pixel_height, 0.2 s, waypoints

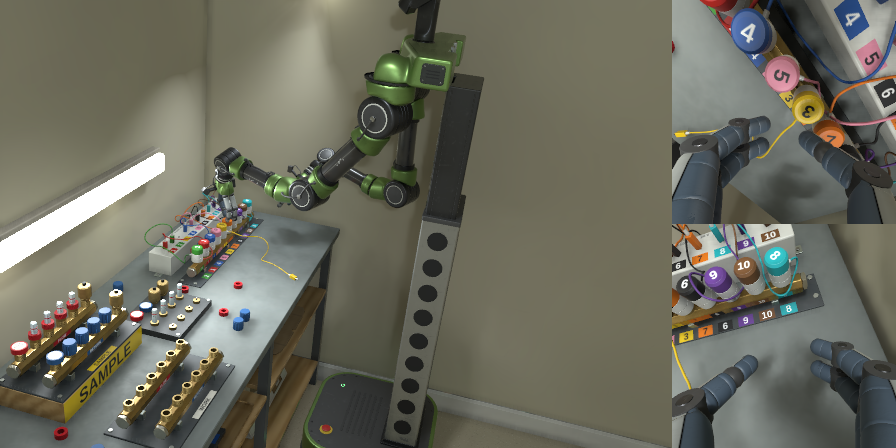R -99 977 2300, -56 82 14, 38 10 92, 50, tips 0 -34 146, 12 33 147, -12 33 147. L -291 966 2101, 15 99 -1, -53 9 84, 27, tips 0 23 145, 12 -21 146, -12 -21 147. Base. Camera 1119, 4 41 91, 99 -10 0

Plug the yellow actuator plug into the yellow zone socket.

R284201142500500500501t500501500i500499500m500500501 L239220147497521486481t500492498i500506498m500507498 B500500500
